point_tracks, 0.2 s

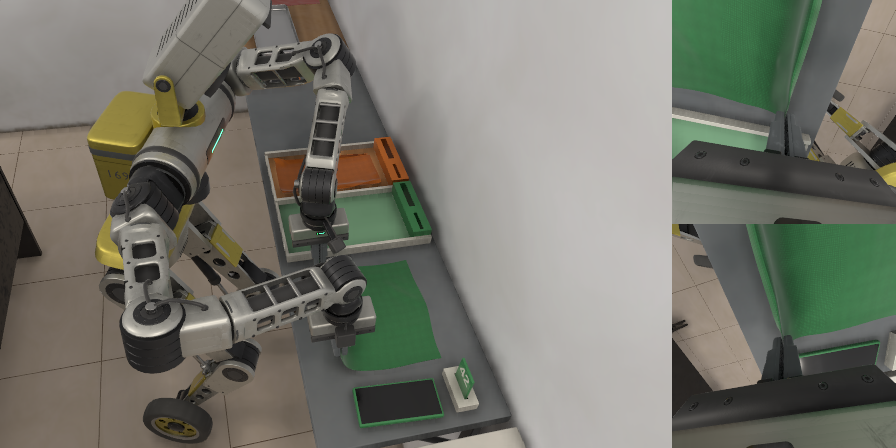R 8 227 1067, -1 67 74, 98 -14 14, 2. L -35 72 1208, -1 68 74, -98 14 -14, 2. Base. Camera 1845, 6 -68 -73
0: (340.3, 310.2, 0.979)
1: (333.1, 348.0, 1.066)
2: (345.1, 345.9, 1.069)
10: (317.6, 218.3, 1.120)
11: (312.8, 258.6, 1.207)
12: (323.4, 257.0, 1.210)
base: (0.000, 0.000, 0.000)

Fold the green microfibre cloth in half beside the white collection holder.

0: (348.8, 304.1, 0.970)
1: (341.5, 342.6, 1.057)
2: (352.2, 340.8, 1.060)
10: (325.1, 212.4, 1.111)
11: (320.2, 253.1, 1.198)
12: (329.8, 251.7, 1.201)
